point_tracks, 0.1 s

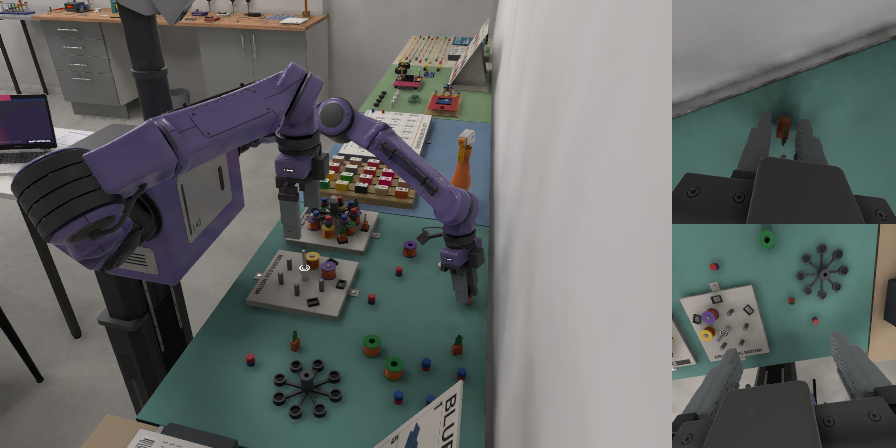R -58 -15 826, 1 85 53, -26 51 -82, 94. L 293 155 1080, 20 92 34, -71 38 -59, 28. Base. Camera 732, -1 -85 -53
0: (297.8, 149.3, 0.763)
1: (311.6, 198.7, 0.873)
2: (290.2, 231.8, 0.780)
10: (459.8, 243.9, 1.039)
11: (459.8, 297.2, 1.066)
12: (471.5, 287.4, 1.095)
base: (0.000, 0.000, 0.000)

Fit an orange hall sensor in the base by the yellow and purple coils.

0: (297.8, 149.2, 0.763)
1: (311.5, 198.6, 0.873)
2: (290.2, 231.8, 0.780)
10: (459.6, 243.7, 1.039)
11: (459.8, 297.1, 1.066)
12: (471.5, 287.2, 1.094)
